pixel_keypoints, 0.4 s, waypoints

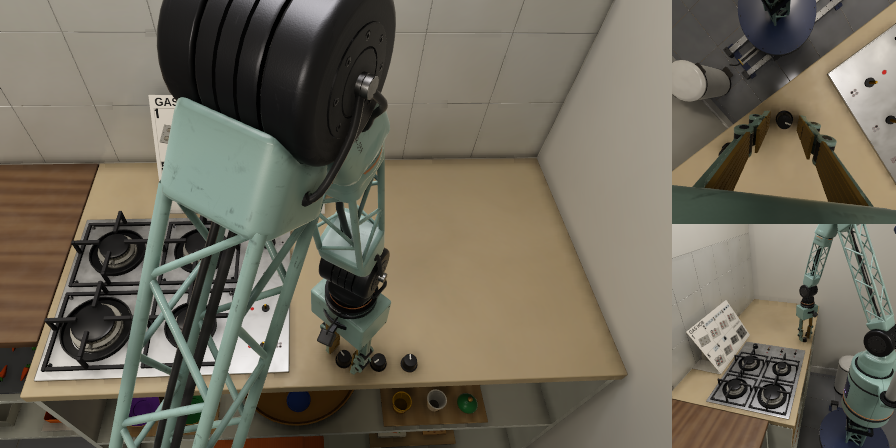R 19 269 1026, -3 62 79, -75 -54 39, 54. Camera 1005, 3 -61 -79

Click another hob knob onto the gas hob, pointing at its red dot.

R511656510515703516501685503
